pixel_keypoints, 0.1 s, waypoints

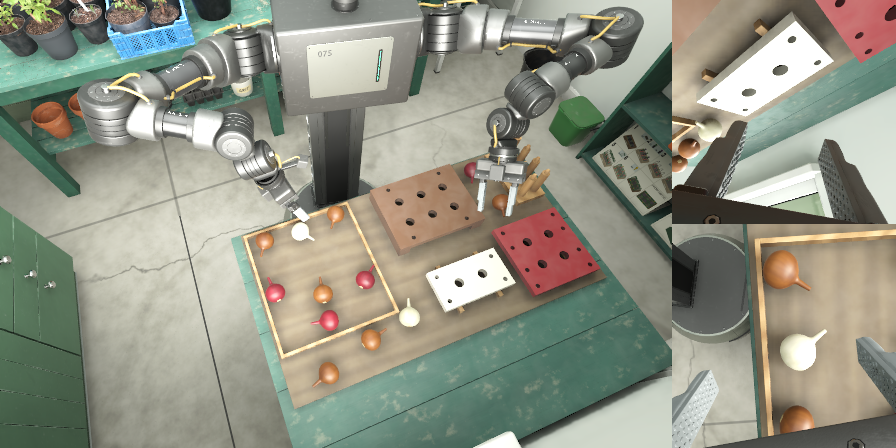R -110 -61 1052, 32 37 87, 50 72 -48, 110. L 400 -39 1014, -3 96 29, 83 19 -53, 58. Base. Camera 1068, 0 -48 -88

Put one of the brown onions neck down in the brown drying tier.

R436427494434446491469483499 L664404500 B500500500
